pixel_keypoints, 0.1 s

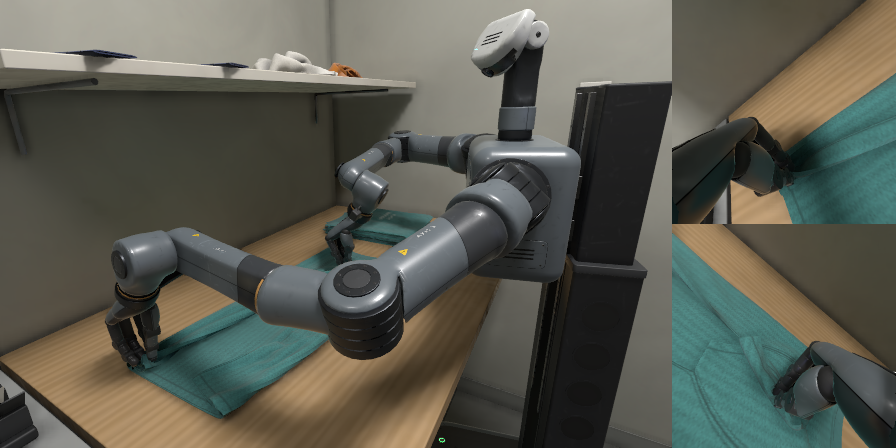R 22 106 1004, 16 96 23, -84 1 55, 0, tips 16 40 124, 24 50 125, 6 50 125, -13 48 121. L -342 233 683, 16 96 23, 84 0 -55, 0, tips 15 -38 124, 24 -51 125, 6 -52 125, -13 -48 121. Base. Camera 1251, -3 -95 -31

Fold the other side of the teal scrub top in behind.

R498493504509556503503557503t502499498i501508500m500513500r499516501 L293596504316687504310684504t503499498i501493500m500488500r499485501
